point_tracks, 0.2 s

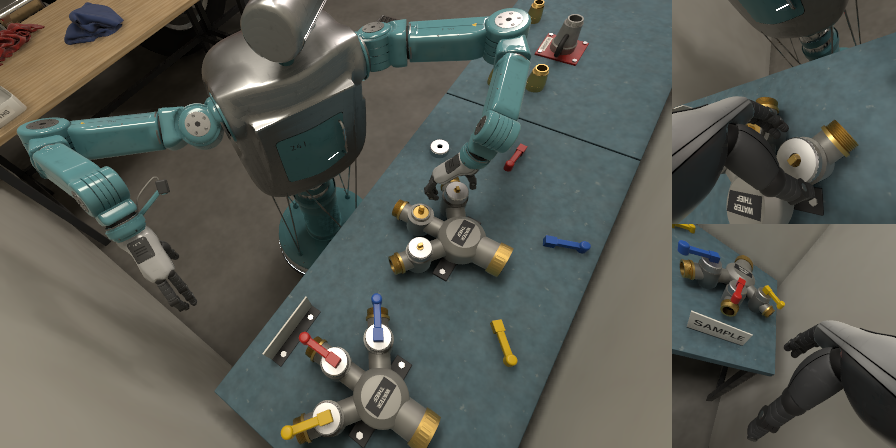R -315 110 720, 12 49 86, 47 74 -48, 96, tips 15 -12 123, 21 106 124, 4 106 125. L 300 -87 900, 40 45 80, 92 -19 -35, 76, tips 15 -1 124, 24 -92 126, 7 -93 125. Base. Camera 878, -12 -49 -86
0: (146.3, 252.5, 0.616)
1: (173.4, 254.9, 0.748)
2: (188.2, 301.1, 0.692)
3: (0.015, -0.012, 0.123)
4: (0.021, 0.106, 0.124)
5: (0.004, 0.106, 0.125)
10: (445.3, 160.9, 0.805)
11: (472.4, 184.5, 0.883)
12: (433.3, 193.1, 0.917)
13: (0.015, -0.001, 0.124)
14: (0.024, -0.092, 0.126)
15: (0.007, -0.093, 0.125)
base: (0.000, 0.000, 0.000)

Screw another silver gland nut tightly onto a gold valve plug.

0: (146.4, 252.4, 0.616)
1: (173.5, 254.9, 0.748)
2: (188.2, 301.1, 0.692)
10: (455.6, 160.9, 0.805)
11: (473.2, 187.7, 0.896)
12: (434.0, 192.8, 0.917)
13: (0.015, -0.002, 0.124)
